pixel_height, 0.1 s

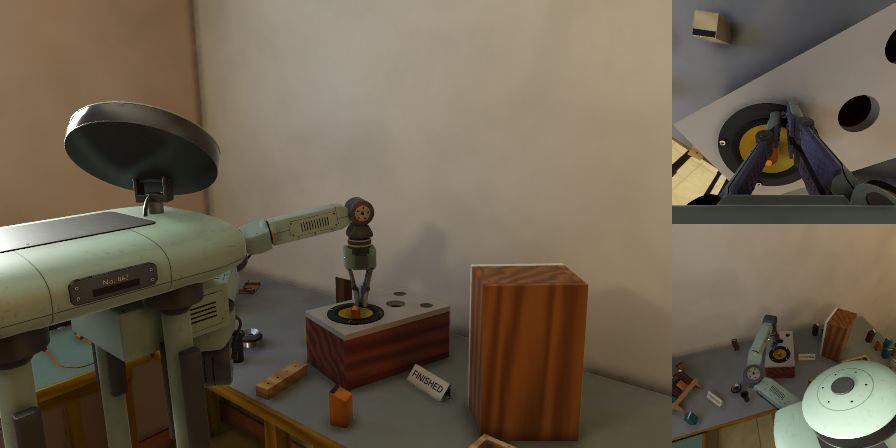R 52 530 1479, 0 100 0, 100 0 8, 7. Base. Camera 701, -1 21 98, 100 3 0

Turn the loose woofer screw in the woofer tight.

R358298171500557500493 B500500500
